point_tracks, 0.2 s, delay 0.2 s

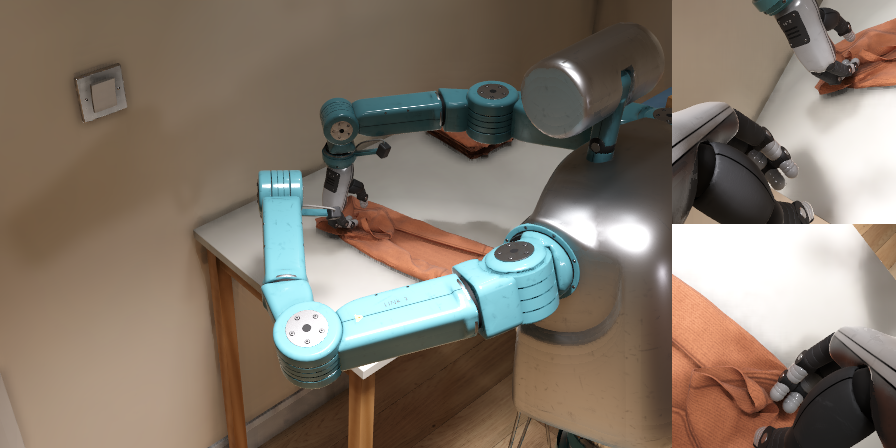R 42 -24 1757, 43 37 82, -56 83 -8, 25, tips 15 27 124, 21 67 125, 4 67 125. L -89 41 1559, 0 80 61, 16 60 -79, 23, tips 15 -28 124, 21 -66 125, 4 -66 125. Base. Camera 1097, 0 -80 -60
0: (329.9, 186.8, 1.658)
1: (362.5, 201.6, 1.758)
2: (349.9, 220.4, 1.755)
3: (0.015, 0.027, 0.124)
4: (0.021, 0.067, 0.125)
5: (0.004, 0.067, 0.125)
10: (282.9, 190.7, 1.486)
11: (286.4, 253.6, 1.542)
12: (283.7, 238.7, 1.575)
13: (0.015, -0.028, 0.124)
14: (0.021, -0.066, 0.125)
15: (0.004, -0.066, 0.125)
base: (0.000, 0.000, 0.000)

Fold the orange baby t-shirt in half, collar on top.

0: (329.5, 185.6, 1.653)
1: (361.0, 203.1, 1.754)
2: (348.1, 221.1, 1.749)
3: (0.015, 0.028, 0.124)
5: (0.004, 0.066, 0.125)
10: (282.8, 190.9, 1.486)
11: (286.4, 253.8, 1.542)
12: (283.6, 238.8, 1.575)
